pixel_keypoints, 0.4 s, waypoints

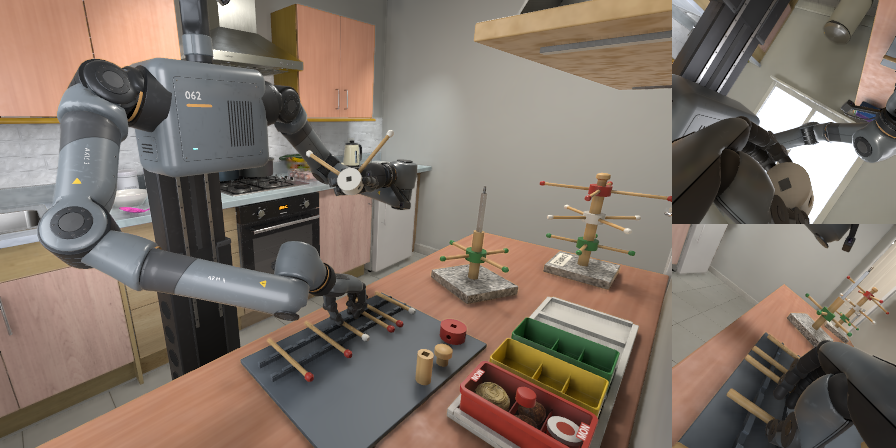R 23 205 767, 14 90 41, 75 -37 55, 22, tips 17 28 123, 25 66 125, 6 66 125, -13 40 66. L 34 -93 778, -28 6 -96, 95 -15 -29, 46, tips 17 -13 123, 26 -75 125, 6 -75 124, -14 -43 56. Base. Camera 474, 0 -95 -30

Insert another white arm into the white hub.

R502570500504642505514632496t501510498i500494499m500493498r500500500 L524441500524435503503441497t504458488i498523493m500523492r500500500 B500500500
